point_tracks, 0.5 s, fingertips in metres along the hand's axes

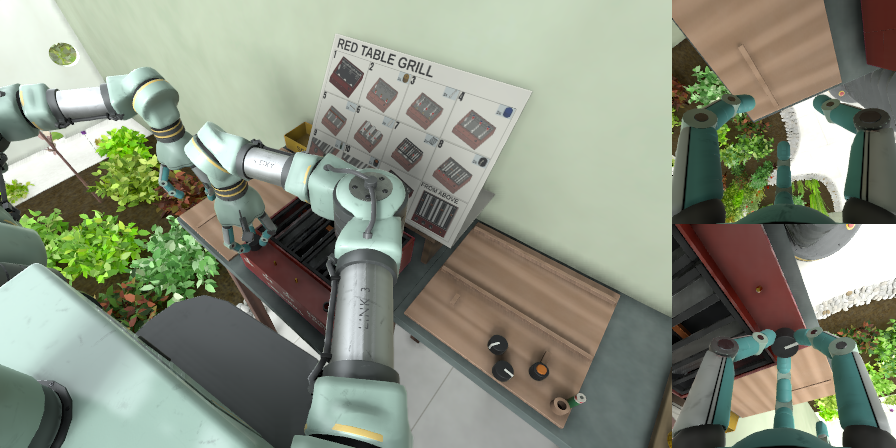R -179 34 726, 7 64 76, -99 -6 14, 25, tips 0 -19 146, 18 11 147, -19 11 146. L -328 -87 802, 7 64 76, 78 44 -44, 74, tips 0 45 147, 39 -22 146, -39 -23 146. Base. Camera 676, -7 -64 -77
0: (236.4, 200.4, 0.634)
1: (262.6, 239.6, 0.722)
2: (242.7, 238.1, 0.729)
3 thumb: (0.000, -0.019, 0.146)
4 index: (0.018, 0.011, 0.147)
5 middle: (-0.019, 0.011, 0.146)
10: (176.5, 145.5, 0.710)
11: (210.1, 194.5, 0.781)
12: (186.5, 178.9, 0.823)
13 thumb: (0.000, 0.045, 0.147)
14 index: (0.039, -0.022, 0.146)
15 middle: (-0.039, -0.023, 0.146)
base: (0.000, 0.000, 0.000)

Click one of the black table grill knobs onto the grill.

0: (237.5, 204.3, 0.642)
1: (259.9, 242.3, 0.732)
2: (246.9, 241.3, 0.736)
3 thumb: (0.000, -0.004, 0.139)
4 index: (-0.002, -0.001, 0.135)
5 middle: (0.000, 0.000, 0.136)
10: (176.6, 145.4, 0.710)
11: (210.1, 194.4, 0.781)
12: (186.6, 178.9, 0.823)
14 index: (0.040, -0.022, 0.147)
15 middle: (-0.038, -0.022, 0.146)
